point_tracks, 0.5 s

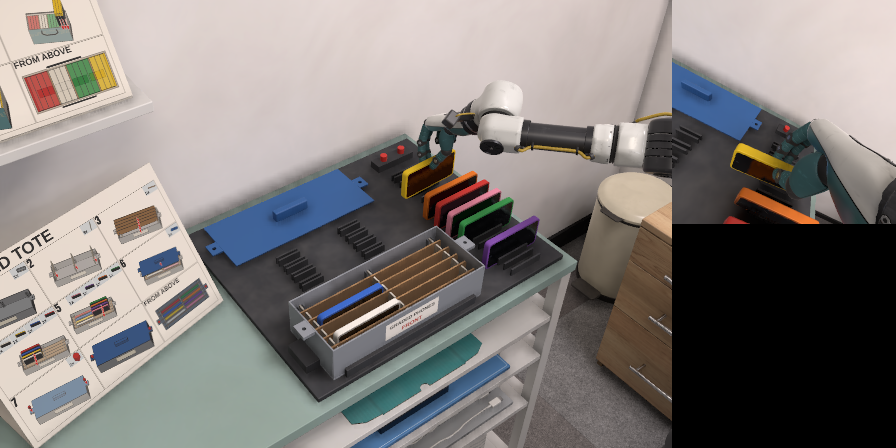R 195 -131 1605, -20 77 61, -56 -60 57, 6, tips 15 36 123, 25 57 125, 6 58 125, -10 43 56, -20 38 54. Base. Camera 1106, -1 -75 -67
0: (446.1, 110.0, 1.532)
1: (433.3, 163.1, 1.598)
2: (425.3, 156.1, 1.613)
3: (0.015, 0.036, 0.123)
4: (0.025, 0.057, 0.125)
5: (0.006, 0.058, 0.125)
6: (-0.010, 0.043, 0.056)
7: (-0.020, 0.038, 0.054)
base: (0.000, 0.000, 0.000)

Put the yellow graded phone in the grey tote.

0: (421.6, 114.8, 1.444)
1: (408.3, 170.0, 1.511)
2: (402.0, 164.3, 1.523)
3: (0.020, 0.076, 0.100)
4: (0.019, 0.035, 0.115)
5: (0.005, 0.037, 0.113)
6: (-0.010, 0.044, 0.055)
7: (-0.020, 0.039, 0.054)
